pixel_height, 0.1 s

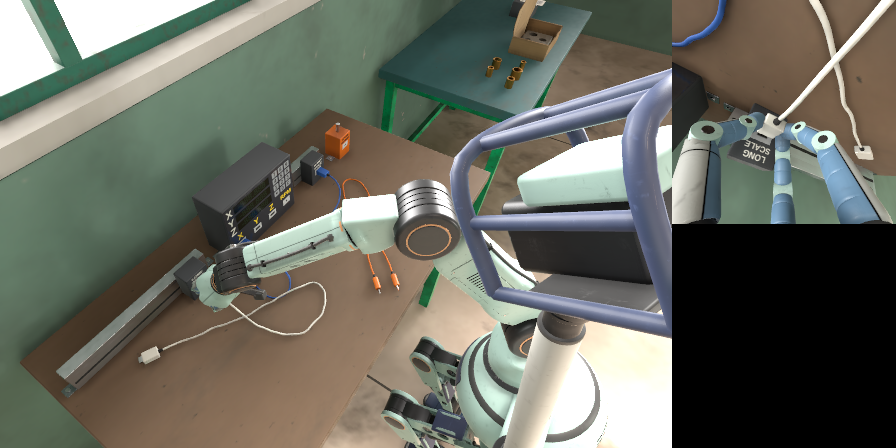R -292 833 499, -46 84 29, -54 -1 -84, 12, tips 0 -32 145, 2 2 145, -7 2 147. Base. Camera 885, 1 76 65, 100 -1 0

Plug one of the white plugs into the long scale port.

R206292051500500500520t500527488i469482470m535482466 B500500500
